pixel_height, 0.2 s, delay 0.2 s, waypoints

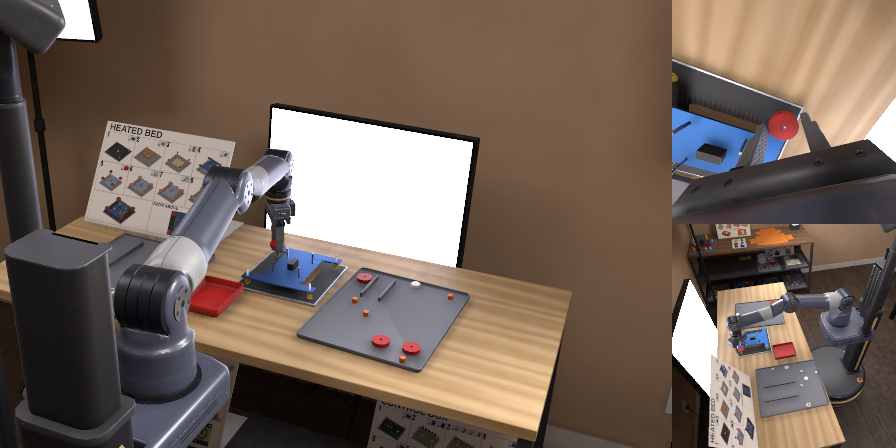R -125 926 1898, 0 100 0, -27 0 96, 48. Base. Camera 976, 1 42 91, 100 -3 0

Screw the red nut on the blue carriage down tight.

R277241050500410500460 B501500500
